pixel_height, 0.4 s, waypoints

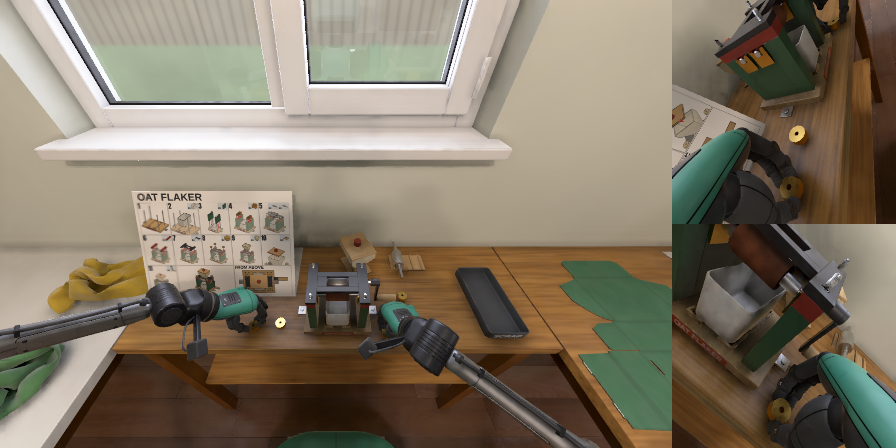R 128 571 241, 1 100 0, -13 0 99, 16, tips 15 32 124, 24 64 125, 6 62 125, -10 43 56, -22 42 51. L -213 568 263, 1 100 0, -78 1 -62, 16, tips 15 -31 124, 24 -63 125, 6 -61 124, -10 -43 56, -22 -42 51. Head 0 38. Camera 586, 0 66 75, 100 0 0

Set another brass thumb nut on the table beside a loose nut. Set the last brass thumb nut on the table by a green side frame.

R386333014500499500502t500498500i500502500m500502500r501499500l501499500 L252324015499500500502t500502500i500498500m500498500r500500500l501502501 E495502
